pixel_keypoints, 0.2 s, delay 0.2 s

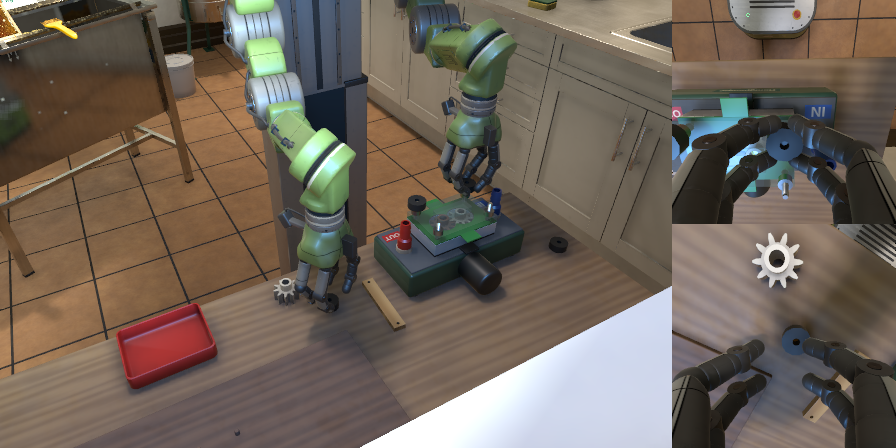R -12 114 879, 3 79 61, 55 -52 65, 33, tips 18 -25 147, 18 25 147, -18 25 147, -18 -25 147. L 246 -78 987, 3 79 61, 91 -28 31, 5, tips 19 11 146, 18 -10 145, -18 -13 146, -18 12 145. Base. Camera 1548, -3 -79 -61

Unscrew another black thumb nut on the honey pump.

R489517501475602518509596483t501499500i500500500m500500500r500500500 L637351500629433503628441496t499496498i500504498m500510496r500492497 B500500500
